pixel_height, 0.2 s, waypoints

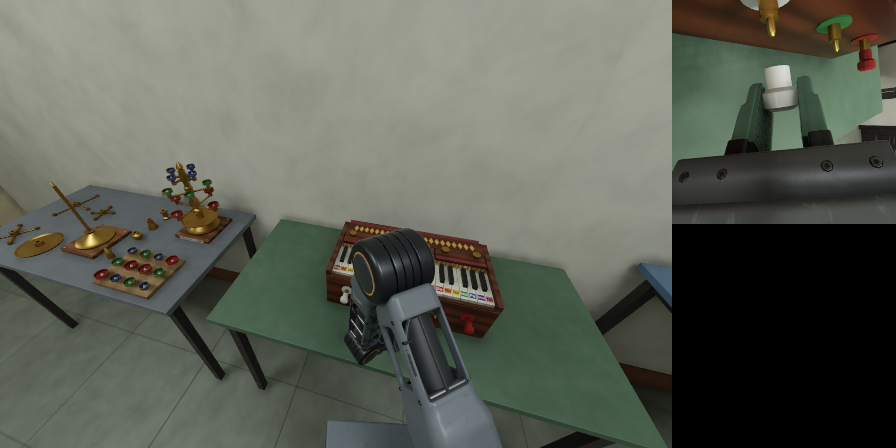R 205 702 389, 74 46 49, 60 -79 -16, 25. Base. Camera 792, 0 62 78, 100 0 0

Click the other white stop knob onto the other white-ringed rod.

R404322090501501500475 B500500500
